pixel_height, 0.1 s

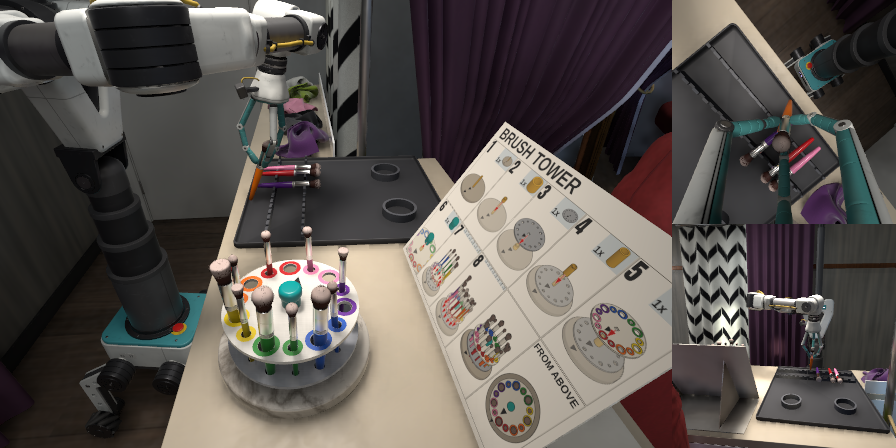R -173 356 802, -19 98 -1, -41 -7 91, 15, tips 0 -12 199, 14 8 199, -11 7 199. Base. Camera 466, 0 56 83, 100 0 0

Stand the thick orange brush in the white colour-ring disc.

R266151132500500500485t500508497i490495496m511494495 B500500500
